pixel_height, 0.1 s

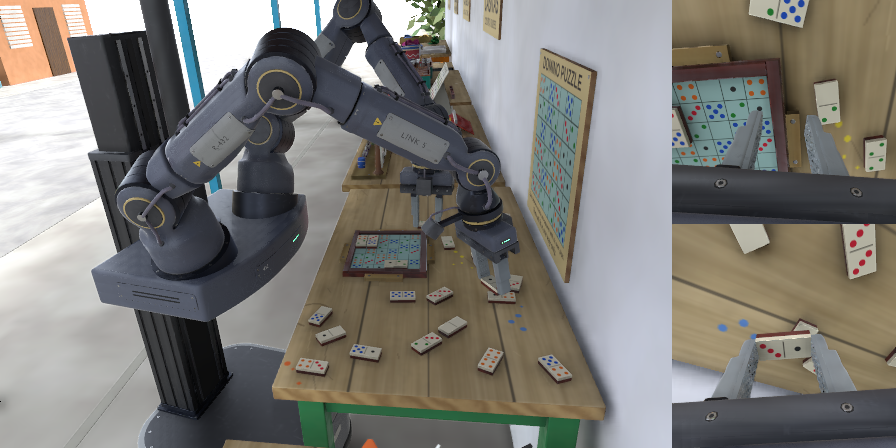R 238 456 736, 21 97 7, -34 0 94, 46. L 168 461 1004, -1 100 -4, 95 0 -33, 37. Base. Camera 518, -3 41 91, 100 8 0

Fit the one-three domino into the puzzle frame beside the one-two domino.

R469269062501475501490 L442220058499462500500 B500500500
